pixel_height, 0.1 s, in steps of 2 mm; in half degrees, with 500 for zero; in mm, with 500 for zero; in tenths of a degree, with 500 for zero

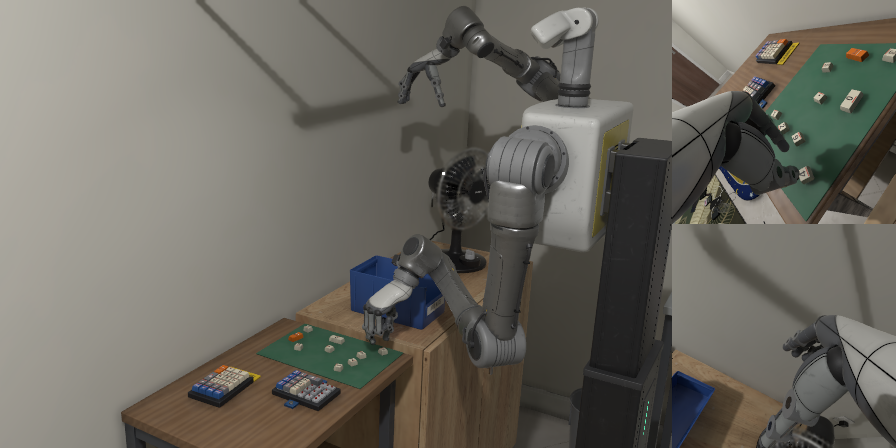R 237 265 1993, 0 100 0, -80 0 60, 104, tips 9 -10 133, 25 112 135, 7 113 135, -11 113 131. L 113 795 1611, 0 100 0, 83 0 55, 11, tips 15 -31 134, 16 -70 135, 7 -47 80, -11 -43 71. Base. Camera 1647, 0 30 95, 100 -1 0

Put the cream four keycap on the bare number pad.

R420100691t500500500i500500500m500500500r500500500 L384339418500505501501t500500500i500499500m500500500r500500499 B500500500
